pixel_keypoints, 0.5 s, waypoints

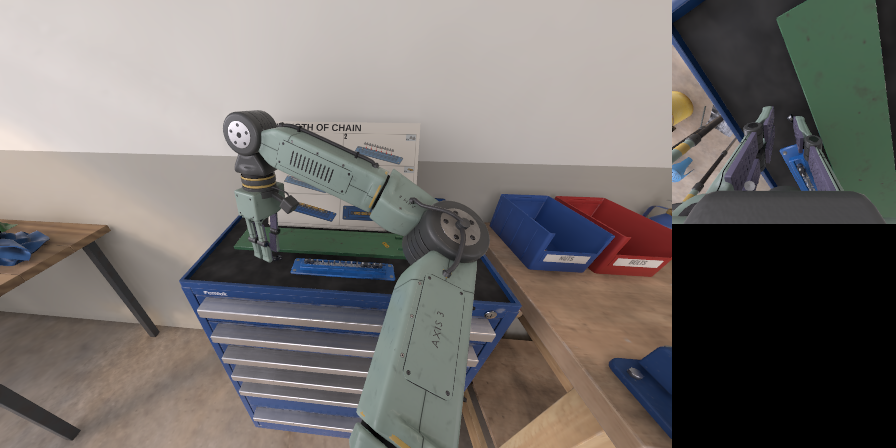R -152 54 510, -3 87 49, 49 -42 77, 25. Base. Head 1 32. Camera 361, 0 -84 -54

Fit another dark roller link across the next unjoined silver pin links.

R430463506436540518439526507
